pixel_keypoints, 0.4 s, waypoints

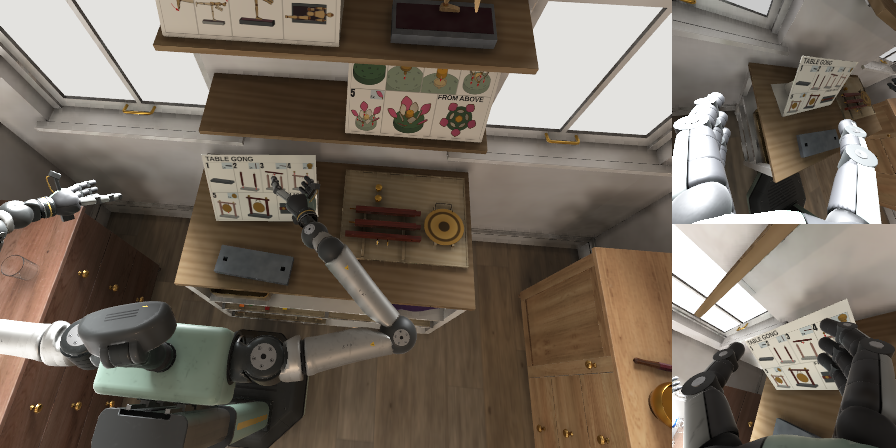R -143 -130 1240, -36 -70 62, 82 8 56, 87, tips 0 -57 145, 23 48 147, 0 48 147, -23 48 147. L -733 -97 1232, 57 -31 76, 82 19 -54, 126, tips 0 76 145, 23 -74 147, 0 -74 147, -23 -74 147. Base. Camera 1479, 0 -39 -92

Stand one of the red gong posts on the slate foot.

R474470540461420537476437531t500513500i500481500m500481500r500481500 L227468500i500500500m500500500r500500500 B500500500
